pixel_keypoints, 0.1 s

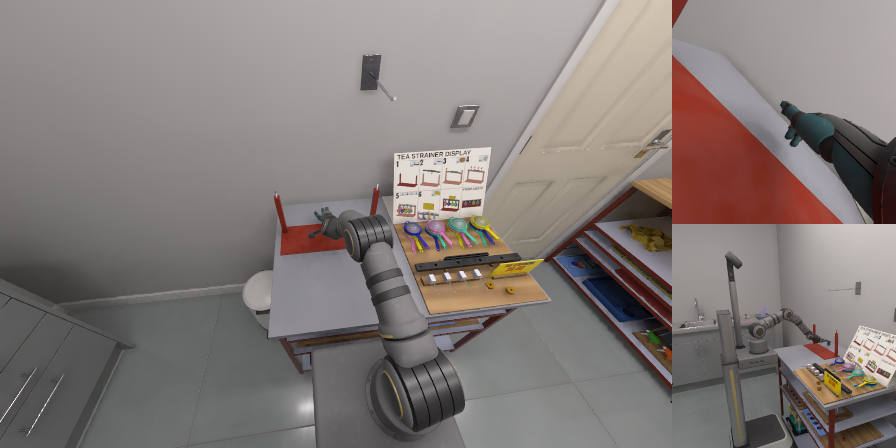R -44 -3 983, -4 40 92, -11 -91 39, 0, tips 54 80 67, 19 68 88, 4 71 93. Base. Head -8 47. Camera 1553, 0 -68 -73

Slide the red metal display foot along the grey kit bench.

R489481506489503505489496505t500500499i500500500m500500500 B500500500
